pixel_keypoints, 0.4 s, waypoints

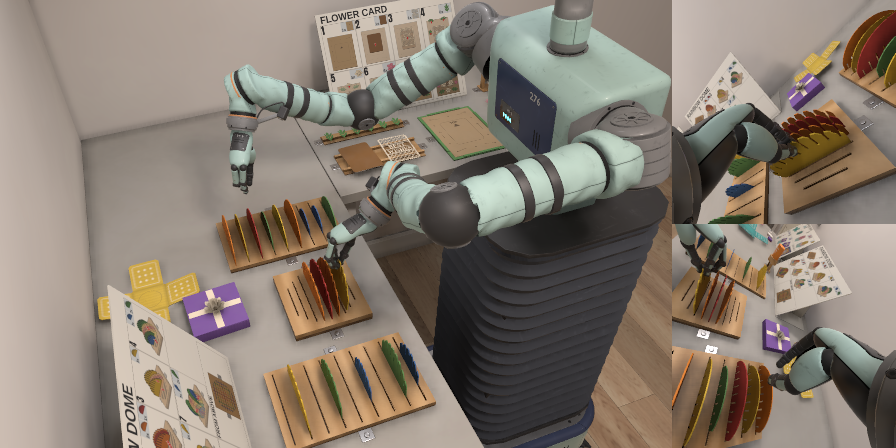R -187 -81 1310, 4 75 66, -23 65 -72, 5, tips 12 26 104, 13 52 105, 5 37 62. L 4 73 1239, -15 78 60, 86 -20 48, 0, tips 12 -34 105, 17 -43 106, 4 -46 105. Base. Camera 972, -4 -75 -66

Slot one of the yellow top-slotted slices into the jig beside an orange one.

R403370500414435502409447498t500500500i499500500m500500500 L511483501505552501497556501t502490497i500502499m500503499 B500500500
